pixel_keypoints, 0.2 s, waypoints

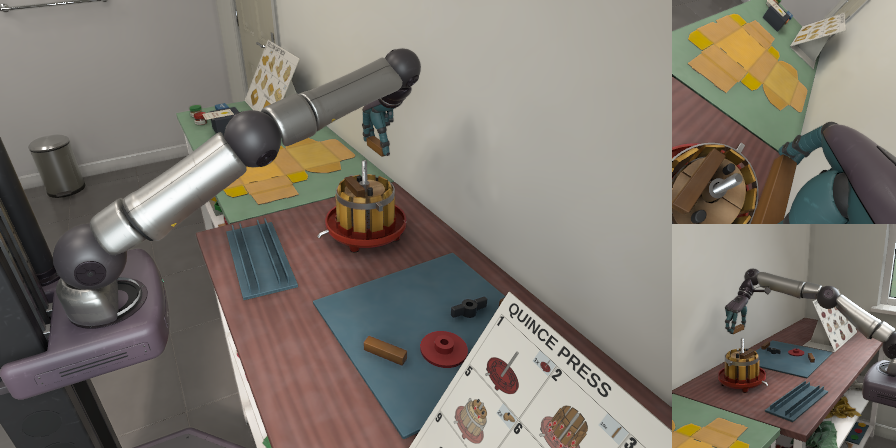R 100 -200 1203, 11 81 57, -36 -50 78, 82, tips 15 -4 125, 23 95 127, 6 92 126, -10 42 56, -22 42 51. Base. Camera 736, -5 -85 -53

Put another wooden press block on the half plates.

R536306502547386507532366497t500510502i500498500m500496500r500499500l501499501 B500499500
